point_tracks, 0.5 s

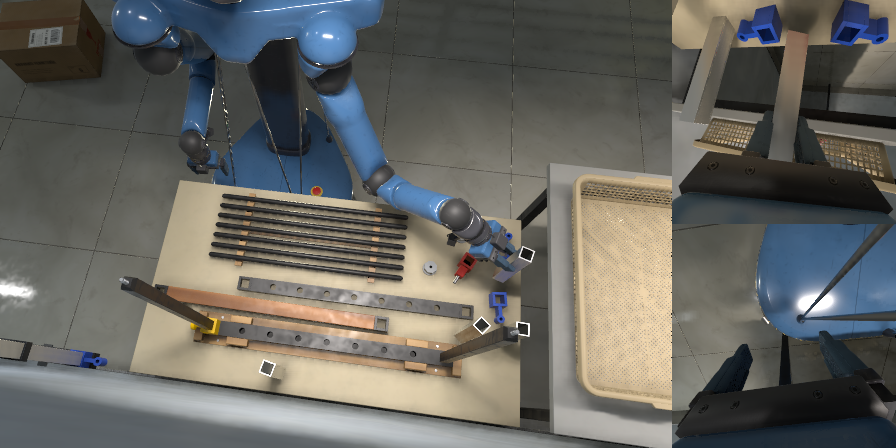R -438 -189 1696, 2 27 96, 100 5 -4, 94. L 450 94 1237, 74 53 41, 44 -85 30, 32. Base. Camera 2010, -2 -33 -94
0: (200.9, 155.6, 1.581)
1: (194.9, 168.6, 1.699)
2: (226.8, 170.1, 1.694)
10: (480.9, 235.4, 1.188)
11: (513.0, 250.8, 1.245)
12: (506.4, 268.3, 1.230)
base: (0.000, 0.000, 0.000)

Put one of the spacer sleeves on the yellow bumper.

0: (200.8, 155.6, 1.581)
1: (194.8, 168.7, 1.699)
2: (226.7, 170.2, 1.694)
10: (444.0, 237.5, 1.122)
11: (476.3, 266.0, 1.165)
12: (472.2, 272.5, 1.159)
